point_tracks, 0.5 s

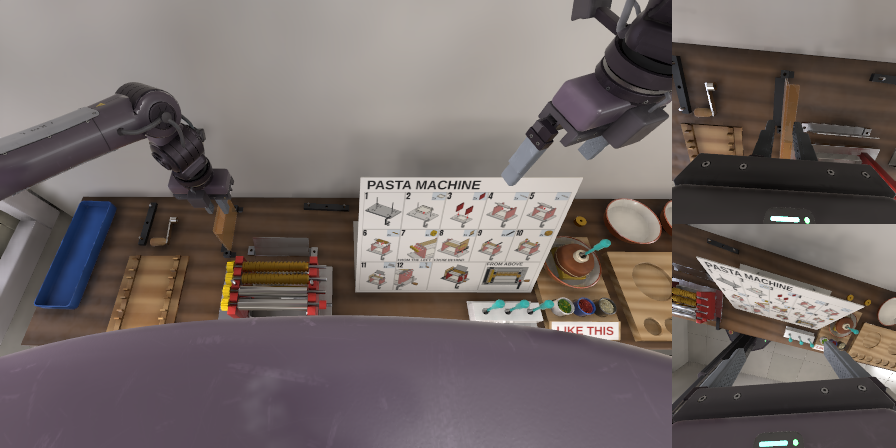R 277 -81 412, 0 45 89, 94 -31 16, 110. L -270 -37 736, 0 45 89, 100 1 0, 24. Base. Head 0 63. Camera 768, 0 -45 -89
0: (628.0, 80.3, 0.305)
1: (508.3, 174.3, 0.402)
2: (593.3, 146.3, 0.422)
10: (196.5, 176.3, 0.629)
11: (226.4, 206.8, 0.736)
12: (207.0, 206.7, 0.736)
base: (0.000, 0.000, 0.000)
head: (-0.001, 1.099)

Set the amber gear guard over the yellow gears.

0: (628.2, 80.2, 0.305)
1: (508.4, 174.2, 0.402)
2: (593.3, 146.2, 0.422)
10: (194.9, 173.8, 0.621)
11: (220.0, 204.9, 0.728)
12: (211.0, 204.8, 0.729)
